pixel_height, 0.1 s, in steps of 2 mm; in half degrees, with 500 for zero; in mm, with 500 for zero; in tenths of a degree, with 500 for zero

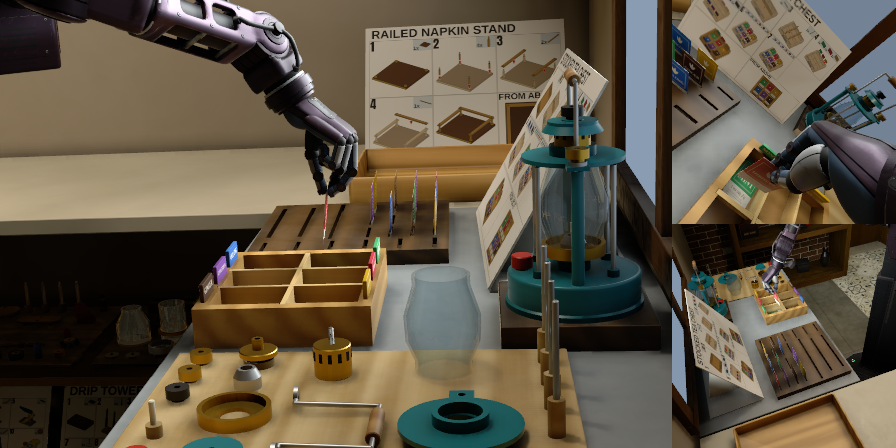R -26 296 1395, -10 99 2, 99 11 -11, 0, tips 12 31 105, 20 42 106, 6 44 106, -8 35 49, -18 34 44. Base. Camera 1263, -1 24 97, 100 6 0

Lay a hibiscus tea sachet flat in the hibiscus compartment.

R316201479500500501500t501510497i499498499m499496498r500500500l500500500 B500500500
